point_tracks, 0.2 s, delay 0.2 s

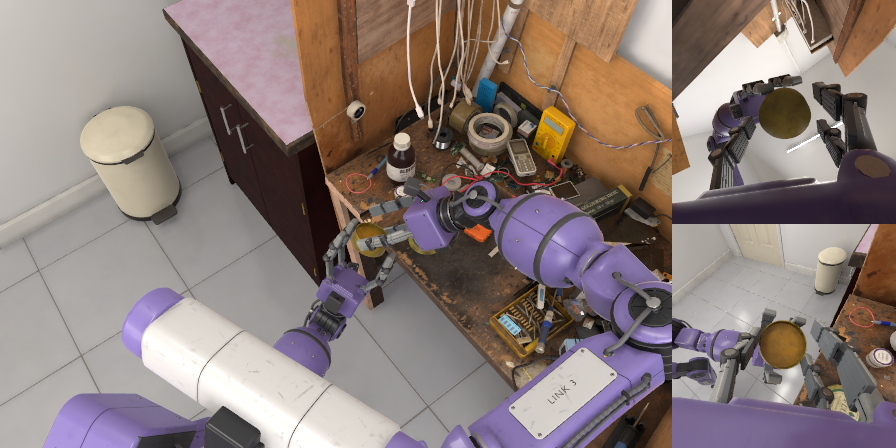R 78 16 1175, -71 19 68, 50 -54 67, 67. L 62 45 1205, 33 -71 -63, -83 -53 17, 88. Camera 1107, -6 -55 -83
0: (425.6, 219.1, 1.093)
1: (364.6, 244.0, 1.145)
2: (385.2, 218.9, 1.204)
10: (345.8, 284.5, 1.280)
11: (343.7, 230.9, 1.214)
12: (389.4, 260.4, 1.196)

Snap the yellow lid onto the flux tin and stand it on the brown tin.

0: (425.7, 219.1, 1.093)
1: (367.5, 240.4, 1.153)
2: (382.7, 221.9, 1.196)
10: (345.9, 284.5, 1.280)
11: (352.6, 236.7, 1.210)
12: (380.3, 254.4, 1.199)
